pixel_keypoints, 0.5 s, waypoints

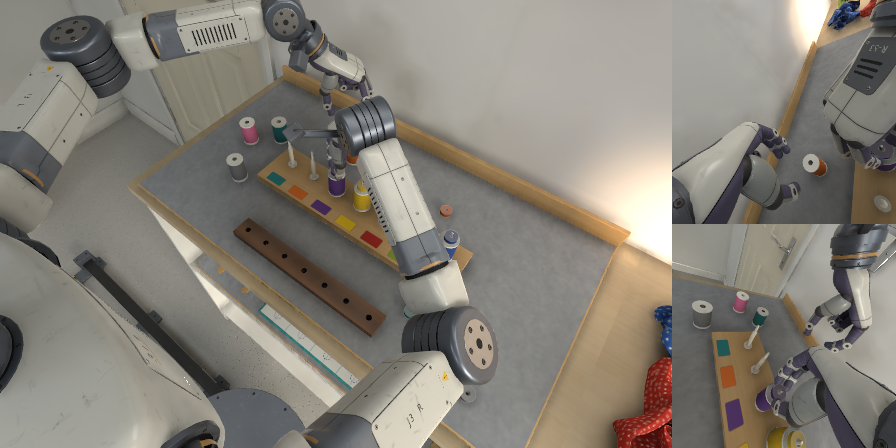R 3 -113 764, -7 57 82, -10 -82 56, 17, tips 14 29 124, 24 61 126, 6 60 125, -10 43 56, -22 41 51. L 19 -241 805, 2 57 82, -99 10 -5, 42, tips 15 -18 124, 23 -75 125, 7 -76 125, -10 -41 66, -22 -39 59. Camera 672, -2 -57 -82

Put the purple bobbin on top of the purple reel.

R506334483502423478499392492t501492500i500511500m500512500r500498504l500499503 L517283536500358532532354532t500500500i500500500m500499500r500500500l500500499
